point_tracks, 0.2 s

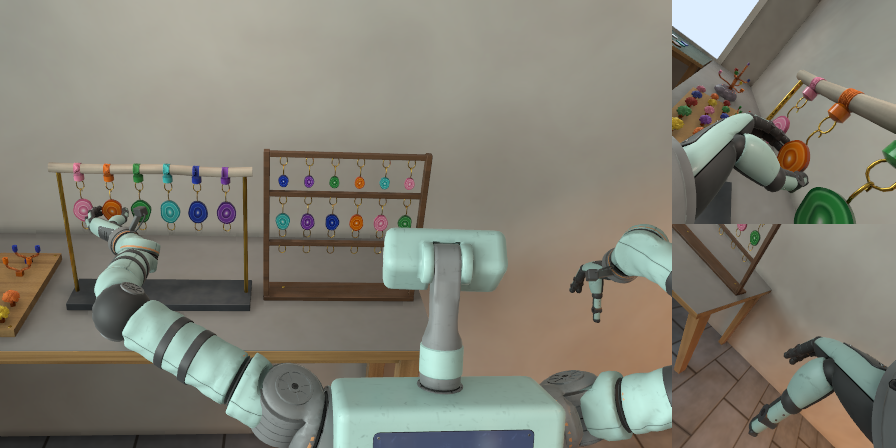R 490 154 1230, -6 88 46, -8 -47 88, 81, tips 13 -10 103, 18 89 104, 3 90 105. L -510 -29 1421, -7 -46 88, 100 1 8, 43, tips 13 -11 105, 18 -66 105, 3 -66 106. Base. Camera 1707, 6 -88 -47
0: (600.0, 248.5, 1.175)
1: (596.0, 316.7, 1.186)
2: (574.0, 287.1, 1.275)
3: (0.013, -0.010, 0.103)
4: (0.018, 0.089, 0.104)
5: (0.003, 0.090, 0.105)
10: (96.1, 235.6, 1.315)
11: (124.5, 210.5, 1.423)
12: (96.2, 210.1, 1.418)
13: (0.013, -0.011, 0.105)
14: (0.018, -0.066, 0.105)
15: (0.003, -0.066, 0.106)
base: (0.000, 0.000, 0.000)

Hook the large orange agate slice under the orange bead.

0: (600.4, 248.6, 1.174)
1: (596.2, 316.8, 1.186)
2: (574.2, 287.1, 1.274)
10: (96.4, 235.7, 1.314)
11: (125.3, 210.5, 1.423)
12: (95.9, 210.1, 1.418)
13: (0.014, -0.010, 0.105)
14: (0.018, -0.067, 0.105)
15: (0.003, -0.067, 0.106)
